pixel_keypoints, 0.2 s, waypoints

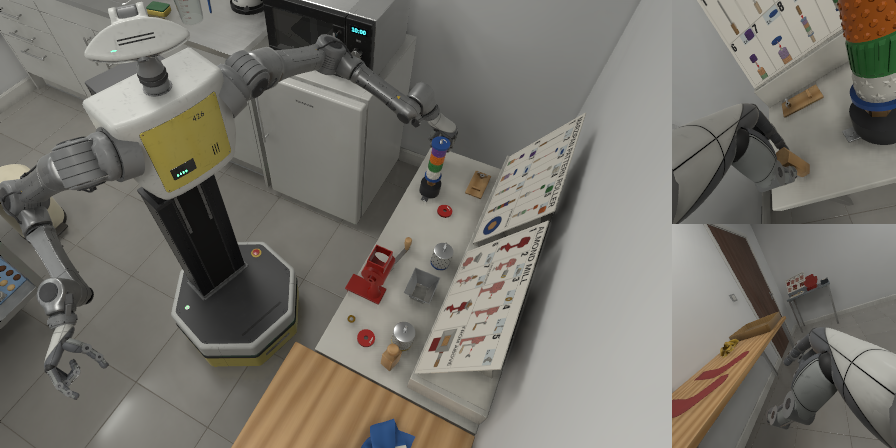R -608 380 1109, 74 67 12, -51 66 -55, 48, tips 11 7 134, 16 95 136, 7 47 80, -11 44 71. L 386 -274 1665, 1 58 81, -96 -24 17, 11, tips 15 -29 134, 17 -66 135, 7 -47 77, -11 -43 69. Base. Camera 2064, -1 -58 -81

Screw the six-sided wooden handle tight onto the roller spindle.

R214683499265710502241748498t500499500i500500500m500500499r500500499 L610344489601382489607383490t502478494i504520493m500500497r500500497 B500499500
